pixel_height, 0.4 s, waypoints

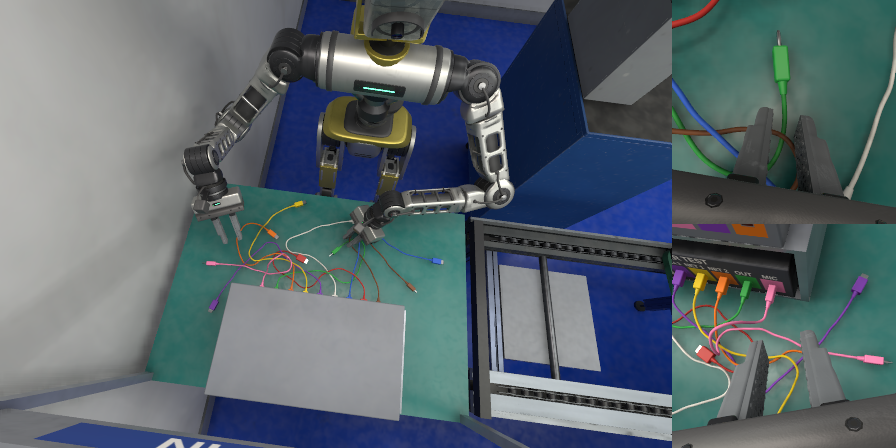R -239 778 252, 19 77 -62, -96 0 -29, 27. L 79 952 301, -50 83 -24, -44 0 90, 19. Base. Camera 971, 4 94 35, 100 -4 0

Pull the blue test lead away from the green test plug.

R231236193 L348239017500500500484 B500500500
